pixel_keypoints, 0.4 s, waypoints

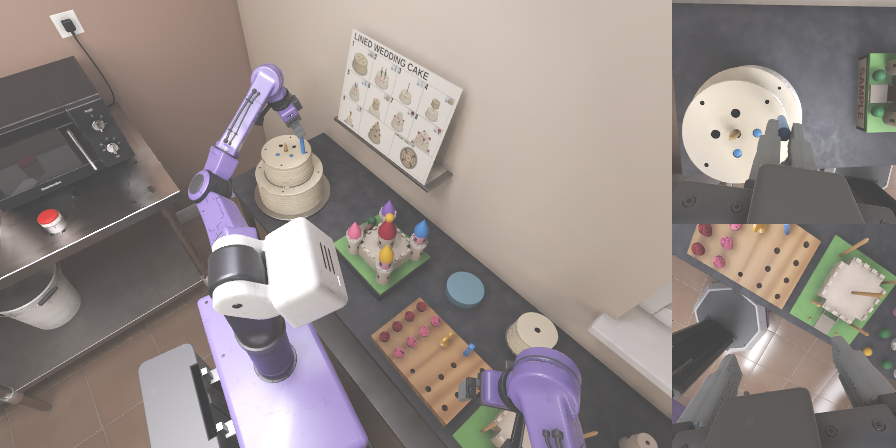R 282 315 663, 4 50 87, 98 15 -13, 94. L -117 -293 1168, 33 46 83, 45 69 -56, 12. Base. Camera 1073, -2 -61 -79

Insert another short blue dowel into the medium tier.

R680748500622748500687768500 L440303532456344537453340530 B500500500
